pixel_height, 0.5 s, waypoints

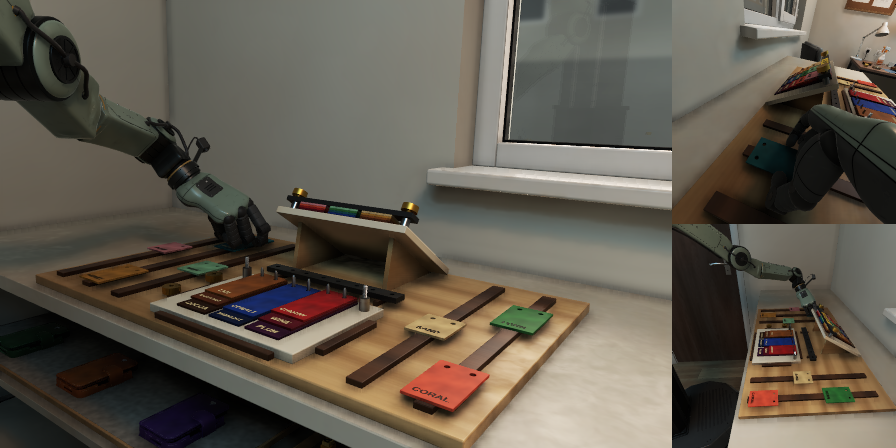R -171 256 1054, 26 90 35, 81 0 -59, 28, tips 22 23 130, 22 89 130, 8 52 82, -13 49 72. Camera 277, 0 20 98, 100 -3 0

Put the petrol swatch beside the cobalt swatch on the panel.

R244241028500500500485t500504499i500496499m500501497r500501497
